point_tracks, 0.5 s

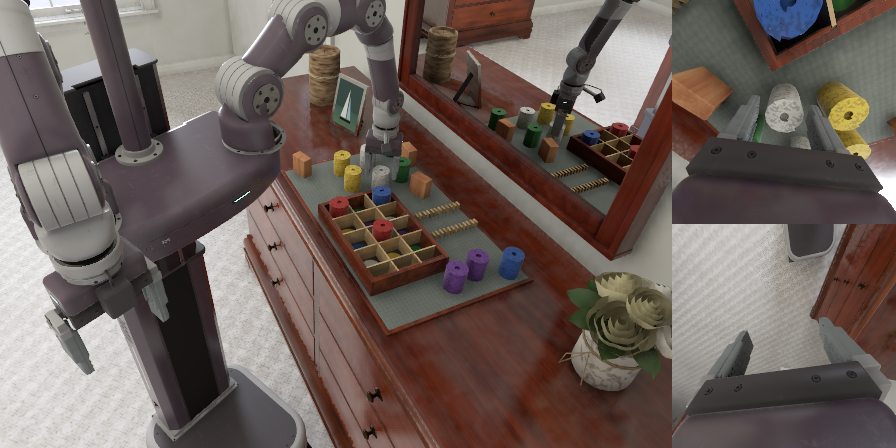R -265 136 623, -2 76 65, 65 -49 58, 94. L 128 -146 1413, -2 76 65, -98 -15 15, 66. Base. Camera 877, 2 -76 -65
0: (92.9, 265.0, 0.544)
1: (77.9, 362.4, 0.590)
2: (160.6, 306.0, 0.656)
10: (383.8, 134.1, 1.335)
11: (365.3, 169.2, 1.420)
12: (395.5, 173.4, 1.407)
base: (0.000, 0.000, 0.000)

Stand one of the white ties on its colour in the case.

0: (92.0, 265.5, 0.544)
1: (77.3, 362.9, 0.589)
2: (160.1, 306.3, 0.656)
10: (383.5, 134.3, 1.335)
11: (368.9, 169.8, 1.418)
12: (391.3, 173.0, 1.408)
